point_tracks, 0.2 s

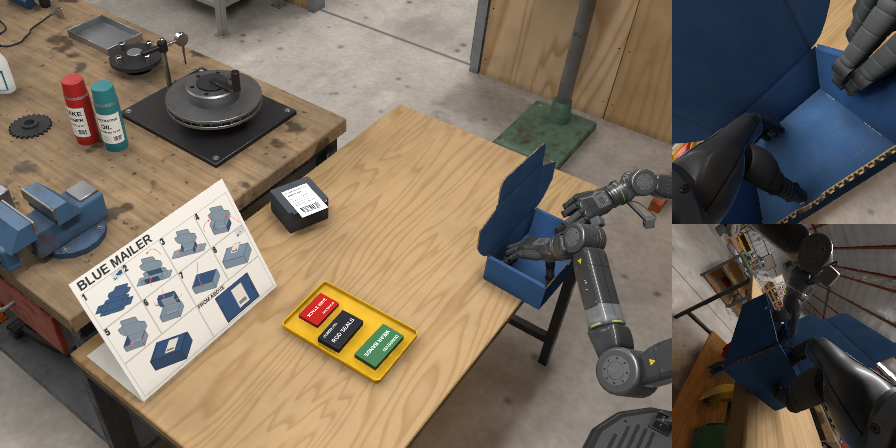R 579 15 1821, -66 51 55, -60 7 -79, 15, tips 17 32 124, 24 61 124, 11 62 126, -10 43 56, -22 42 51. L 483 116 1764, -1 73 69, 69 50 -52, 94, tips 15 7 124, 21 -101 126, 5 -101 124, -12 -101 121, -28 -101 104. Base. Camera 2093, 0 -74 -68
0: (602.0, 204.2, 1.755)
1: (563.6, 228.3, 1.835)
2: (558.8, 229.3, 1.807)
3: (0.017, 0.032, 0.124)
4: (0.024, 0.061, 0.124)
5: (0.011, 0.062, 0.126)
6: (-0.010, 0.043, 0.056)
7: (-0.022, 0.042, 0.051)
10: (540.1, 235.1, 1.682)
11: (549.3, 282.2, 1.735)
12: (511.0, 257.6, 1.793)
13: (0.015, 0.007, 0.124)
14: (0.021, -0.101, 0.126)
15: (0.005, -0.101, 0.124)
16: (-0.012, -0.101, 0.121)
17: (-0.028, -0.101, 0.104)
base: (0.000, 0.000, 0.000)

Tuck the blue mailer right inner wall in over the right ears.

0: (600.8, 204.9, 1.748)
1: (563.5, 228.7, 1.832)
2: (558.2, 230.4, 1.805)
3: (0.016, 0.031, 0.124)
4: (0.024, 0.062, 0.124)
5: (0.010, 0.063, 0.126)
10: (539.2, 238.6, 1.687)
11: (546.6, 284.0, 1.743)
12: (513.3, 263.1, 1.795)
13: (0.015, 0.003, 0.125)
14: (0.021, -0.102, 0.126)
15: (0.004, -0.100, 0.126)
16: (-0.012, -0.102, 0.122)
